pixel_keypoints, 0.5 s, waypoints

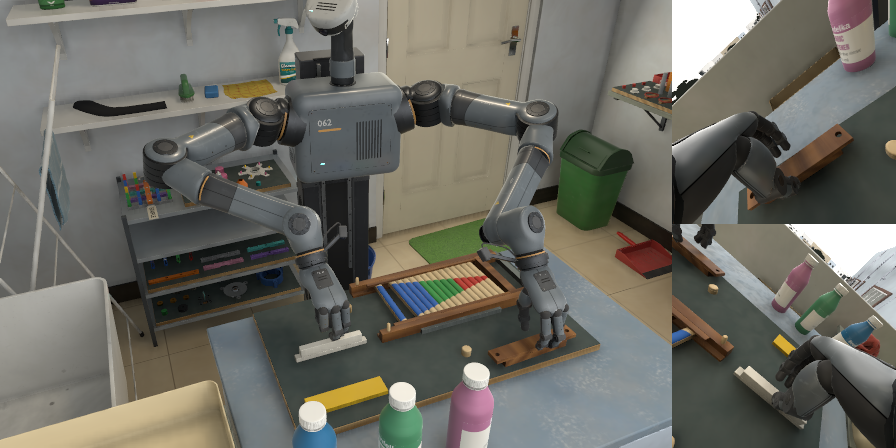R -4 210 1177, 2 85 53, 43 47 -77, 15, tips 16 31 123, 25 63 124, 6 62 125, -13 40 67. L 402 222 1163, 3 85 52, -38 -47 79, 40, tips 16 -19 123, 26 -75 124, 6 -75 125, -13 -41 66. Base. Camera 1748, -2 -86 -52

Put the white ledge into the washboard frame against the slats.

R492590499490650502498668497t500500500i500500500m500499500r500500500 L706591500686647502707676498t500500500i500499500m500500500r500500500 B500500500
